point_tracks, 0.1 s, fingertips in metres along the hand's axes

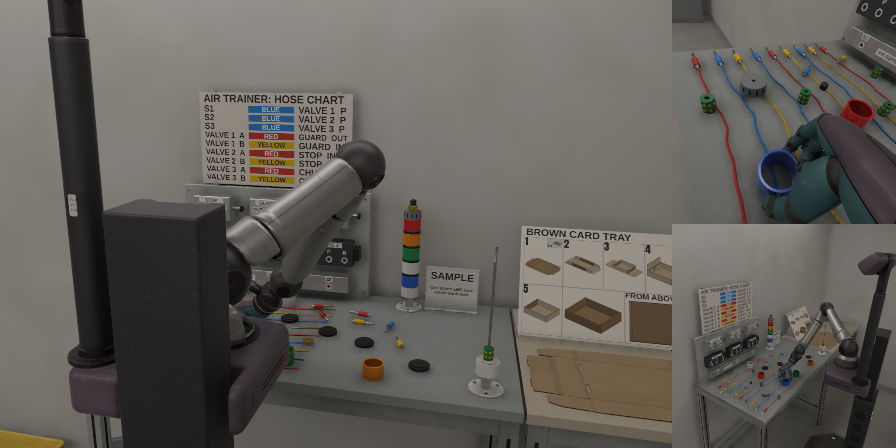R -259 293 1398, -38 92 1, -48 -21 85, 31, tips 15 14 124, 15 76 125, 7 44 74, -10 40 66, -22 39 60. Base. Camera 641, 1 -97 -24
0: (247.4, 298.0, 1.397)
1: (232.1, 347.6, 1.377)
2: (225.2, 339.5, 1.420)
3 thumb: (0.015, 0.014, 0.124)
4 index: (0.015, 0.076, 0.125)
5 middle: (0.007, 0.044, 0.074)
6 ring: (-0.010, 0.040, 0.066)
7 little: (-0.022, 0.039, 0.060)
base: (0.000, 0.000, 0.000)

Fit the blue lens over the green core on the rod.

0: (247.4, 298.0, 1.397)
1: (231.0, 346.3, 1.383)
2: (226.3, 340.8, 1.413)
3 thumb: (0.016, 0.024, 0.123)
4 index: (0.016, 0.066, 0.124)
5 middle: (0.007, 0.044, 0.071)
6 ring: (-0.010, 0.040, 0.063)
7 little: (-0.021, 0.039, 0.057)
